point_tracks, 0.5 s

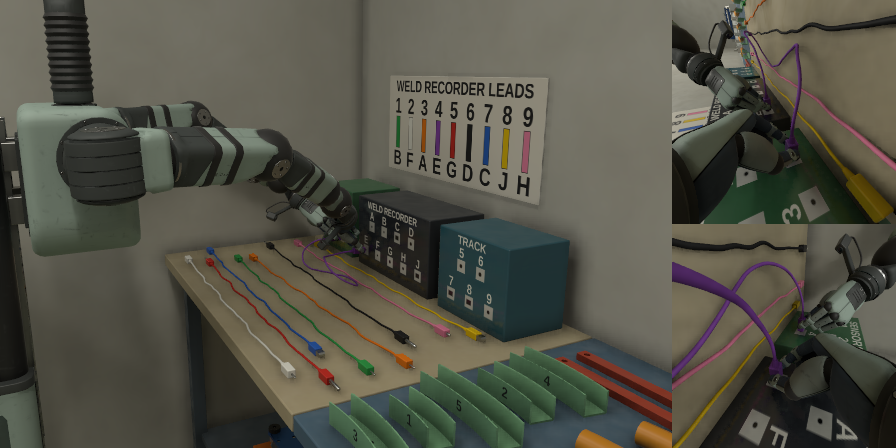R 56 60 1506, 59 68 43, -40 -21 89, 1, tips 12 31 103, 14 50 105, 5 38 54, -9 36 48. L -7 32 1621, 59 66 46, -44 -21 87, 0, tips 13 -32 103, 13 -51 106, 5 -38 53, -9 -36 47. Base. Camera 466, 0 -97 -24
0: (328.3, 213.9, 1.454)
1: (360.0, 249.0, 1.497)
2: (356.3, 246.9, 1.515)
3: (0.012, 0.031, 0.103)
4: (0.014, 0.050, 0.105)
5: (0.005, 0.038, 0.054)
6: (-0.009, 0.036, 0.048)
10: (303.7, 203.8, 1.566)
11: (330.6, 234.3, 1.630)
12: (333.9, 236.1, 1.612)
13: (0.013, -0.032, 0.103)
14: (0.013, -0.051, 0.106)
15: (0.005, -0.038, 0.053)
16: (-0.009, -0.036, 0.047)
base: (0.000, 0.000, 0.000)

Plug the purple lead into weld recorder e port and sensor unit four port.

0: (334.5, 214.0, 1.454)
1: (366.2, 249.1, 1.496)
2: (362.6, 247.0, 1.514)
3: (0.018, 0.066, 0.081)
4: (0.021, 0.014, 0.080)
5: (0.005, 0.038, 0.052)
6: (-0.009, 0.037, 0.047)
10: (307.6, 203.4, 1.573)
11: (334.3, 233.5, 1.637)
12: (337.7, 235.3, 1.620)
13: (0.018, -0.068, 0.081)
14: (0.023, -0.011, 0.079)
16: (-0.009, -0.036, 0.048)
